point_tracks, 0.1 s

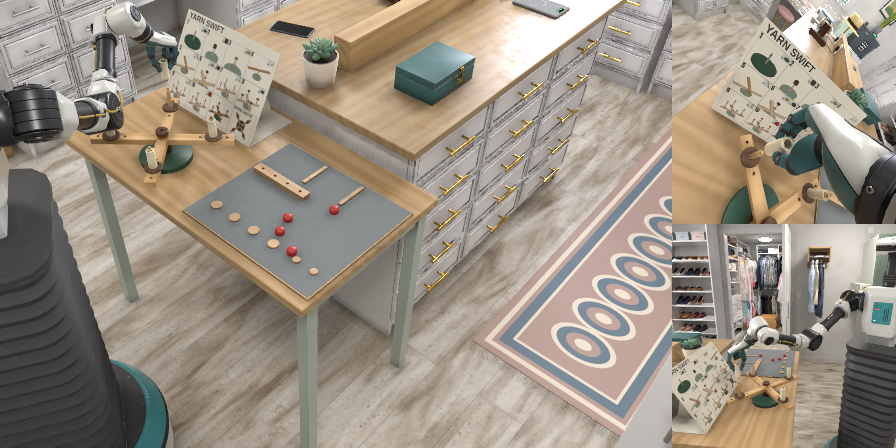R -510 -470 2029, -2 72 69, 66 -51 55, 16, tips 15 30 125, 24 62 125, 6 61 126, -11 42 56, -22 42 51. Base. Camera 2088, 2 -73 -69
0: (156.4, 27.2, 1.947)
1: (158.0, 66.9, 2.019)
2: (167.8, 62.2, 2.039)
3: (0.015, 0.030, 0.125)
4: (0.024, 0.062, 0.125)
5: (0.006, 0.061, 0.126)
6: (-0.011, 0.042, 0.056)
7: (-0.022, 0.042, 0.051)
base: (0.000, 0.000, 0.000)

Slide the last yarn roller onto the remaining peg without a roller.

0: (157.5, 35.0, 1.962)
1: (161.0, 73.1, 2.039)
2: (166.8, 70.3, 2.051)
3: (0.016, 0.043, 0.121)
4: (0.023, 0.057, 0.123)
5: (0.006, 0.055, 0.123)
7: (-0.021, 0.041, 0.051)
